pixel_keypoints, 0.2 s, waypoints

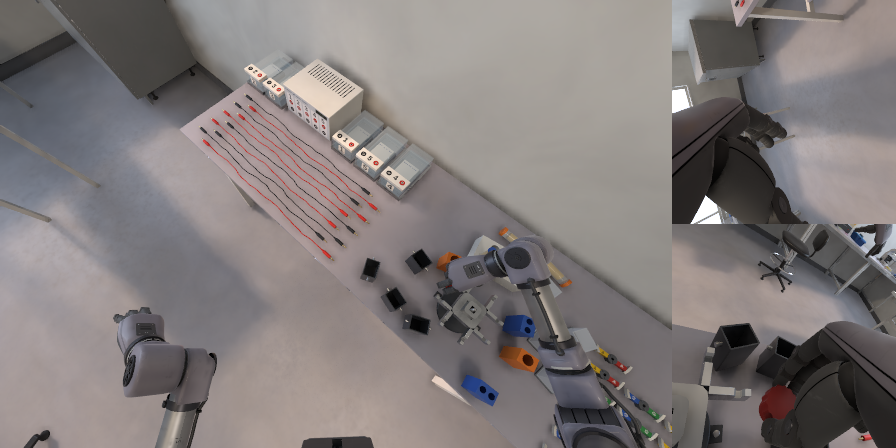R 331 174 742, 0 36 93, -96 26 -10, 28, tips 15 23 124, 22 67 126, 5 66 126, -12 43 56, -28 39 51. L -449 276 596, -68 57 46, 24 77 -59, 96, tips 15 12 123, 26 -105 124, 5 -106 125, -16 -106 122, -40 -102 103. Base. Camera 916, 0 -36 -93

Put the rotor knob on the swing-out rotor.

R660604455641607462630616461t502521494i499489497m500489496r500500500l500500501 L322648500298721500308641500 B500500500
